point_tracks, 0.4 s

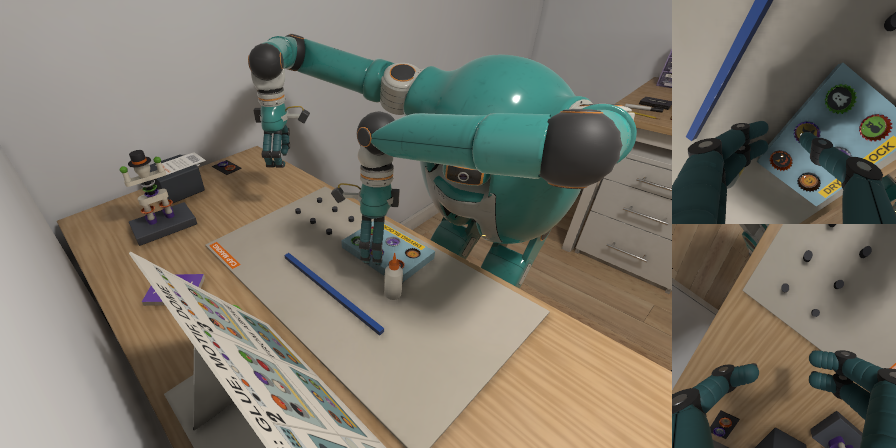R -135 -156 970, 6 80 60, -15 60 -79, 47, tips 0 -33 129, 12 32 130, -12 32 130. L 77 53 777, 2 89 46, 25 -46 86, 34, tips 0 26 145, 12 -25 146, -12 -25 146. Base. Camera 557, -5 -81 -59
0: (273.2, 112.9, 0.898)
1: (283.9, 153.6, 0.996)
2: (276.9, 166.4, 0.943)
3: (0.000, -0.033, 0.129)
4: (0.012, 0.032, 0.130)
5: (-0.012, 0.032, 0.130)
10: (375.2, 193.9, 0.721)
11: (375.8, 242.7, 0.800)
12: (371.4, 256.7, 0.754)
13: (0.000, 0.026, 0.145)
14: (0.012, -0.025, 0.146)
15: (-0.012, -0.025, 0.146)
base: (0.000, 0.000, 0.000)

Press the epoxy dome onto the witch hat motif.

10: (374.9, 200.2, 0.729)
11: (375.6, 248.0, 0.807)
12: (371.1, 262.2, 0.761)
